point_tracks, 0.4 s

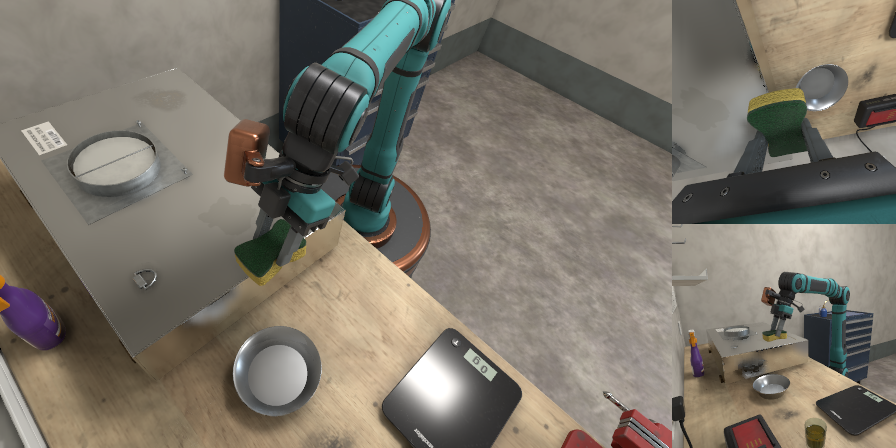R -96 33 562, -38 75 54, 70 61 -37, 45. Camera 1583, 12 -61 -78
0: (297.3, 179.8, 0.498)
1: (258.2, 231.4, 0.574)
2: (285.6, 258.6, 0.550)

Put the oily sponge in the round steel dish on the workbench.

0: (306.0, 250.2, 0.478)
1: (265.0, 294.6, 0.554)
2: (292.4, 324.3, 0.531)
